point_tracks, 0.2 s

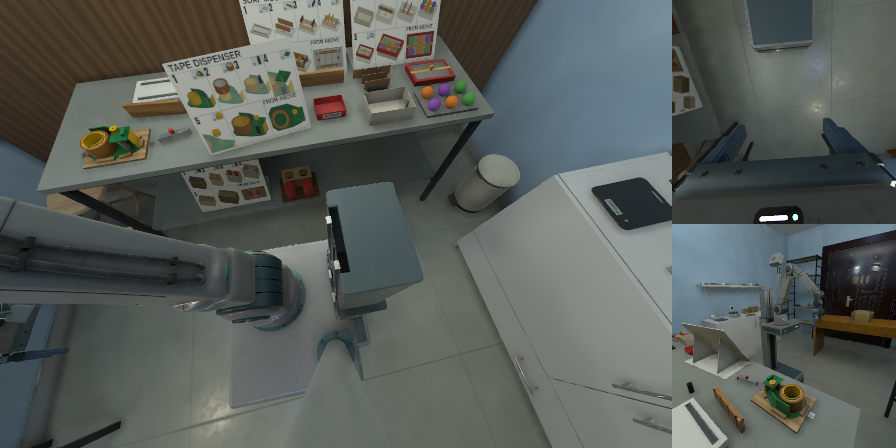R -578 206 481, 0 41 91, 17 90 -40, 110. Base. Head -100 66. Camera 707, 0 -41 -91
0: (-13.4, 317.9, 0.371)
1: (74.9, 288.2, 0.507)
2: (56.1, 353.3, 0.455)
base: (0.000, 0.000, 0.000)
head: (-1.743, 1.152)

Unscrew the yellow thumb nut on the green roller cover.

0: (-13.4, 318.2, 0.371)
1: (74.9, 288.4, 0.507)
2: (56.2, 353.5, 0.455)
base: (-0.040, 0.002, -0.100)
